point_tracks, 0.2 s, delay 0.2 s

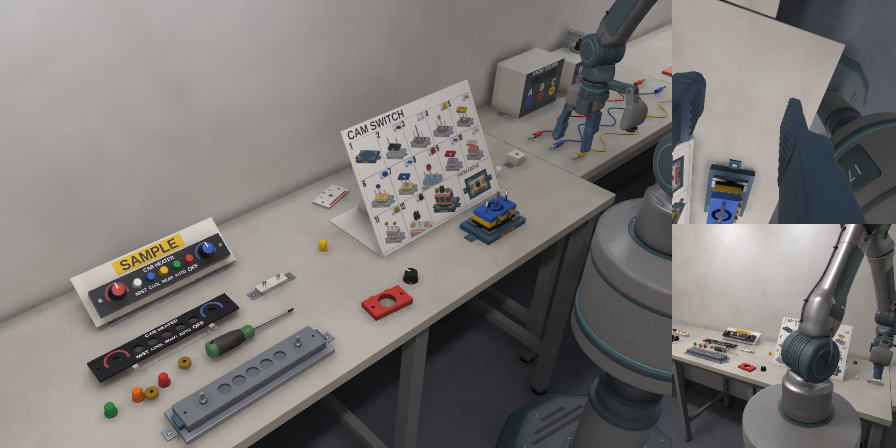R 617 -194 1651, 4 83 56, 65 41 -65, 65. Base. Camera 956, 0 -81 -59
0: (591.3, 100.1, 1.584)
1: (567.9, 139.5, 1.678)
2: (598.1, 150.7, 1.624)
base: (0.000, 0.000, 0.000)

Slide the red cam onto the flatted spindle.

0: (590.5, 97.2, 1.584)
1: (571.4, 138.4, 1.670)
2: (592.7, 146.3, 1.632)
